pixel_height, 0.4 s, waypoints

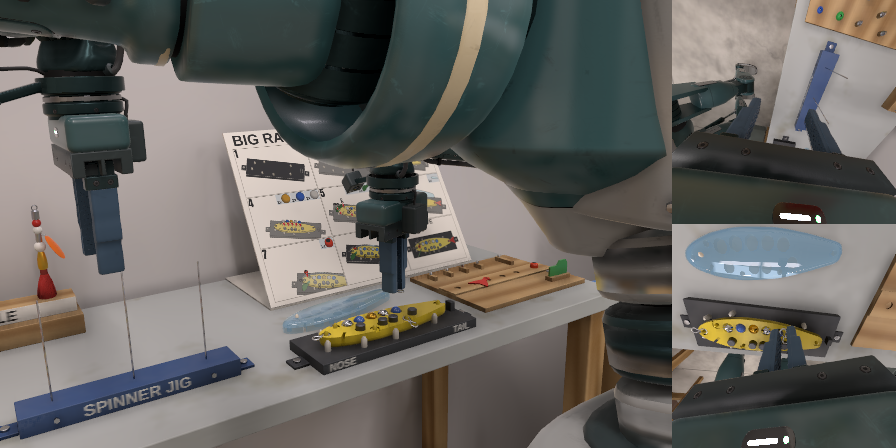R 72 273 795, 0 100 0, 62 0 78, 10. L -216 140 520, 0 100 0, -53 0 85, 63. Base. Camera 341, -1 23 97, 100 3 0

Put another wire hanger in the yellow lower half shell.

R333303058500496500497 L101248201500500500500 B500500500
